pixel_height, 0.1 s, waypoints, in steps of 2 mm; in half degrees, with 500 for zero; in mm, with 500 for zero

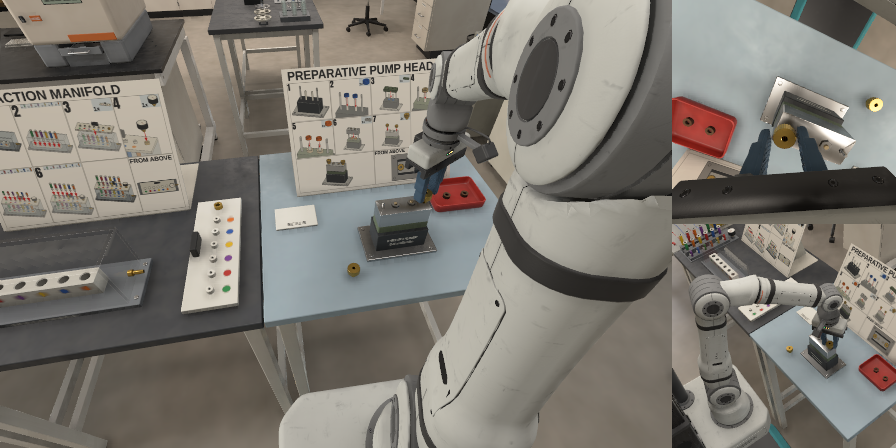R 181 430 478, 1 100 0, -79 1 -61, 31. Camera 1423, 0 74 67, 100 0 0

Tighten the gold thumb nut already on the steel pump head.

R426191497499438499500
